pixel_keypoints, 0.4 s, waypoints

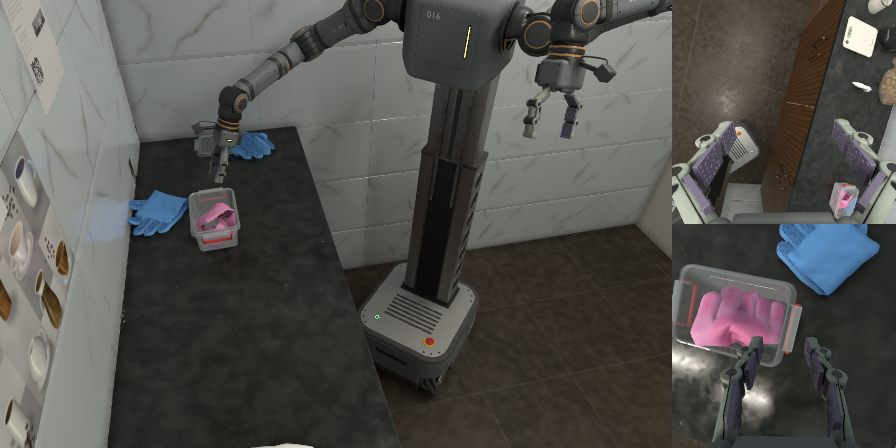R -360 -154 1573, -30 88 38, -45 -48 76, 50. L 414 -167 1017, -9 95 29, -83 9 -55, 106. Camera 1050, 1 -76 -65

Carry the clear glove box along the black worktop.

R393370525383430514381420520 L723276500689371500729371500
